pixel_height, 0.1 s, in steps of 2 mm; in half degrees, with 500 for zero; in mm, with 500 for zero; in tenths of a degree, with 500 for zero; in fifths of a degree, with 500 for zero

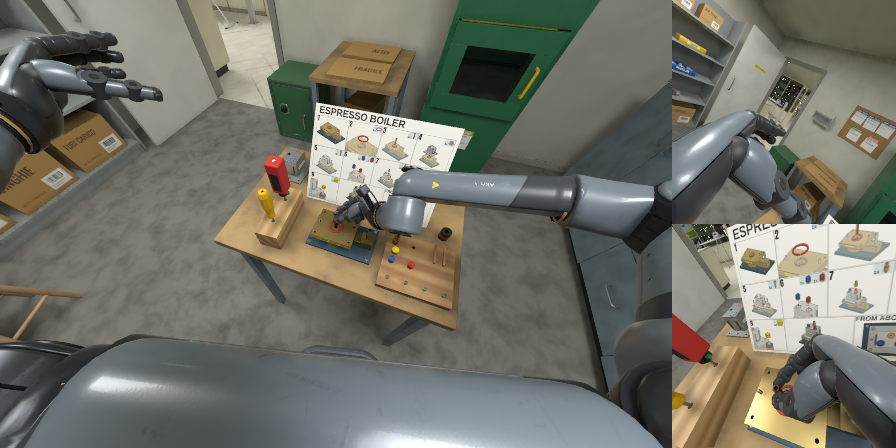R 8 508 368, -76 65 3, 29 30 91, 0, tips 17 34 123, 24 54 124, 6 45 63, -13 42 57. L -293 141 357, 63 28 73, 70 21 -68, 96, tips 17 13 122, 29 -106 123, 6 -107 125, -18 -107 121. Base. Head 5 56. Camera 1435, 0 83 56, 100 0 0

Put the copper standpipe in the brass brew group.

R338216463t503512496i499487495m500500500r500499500 L128069647 B500500500
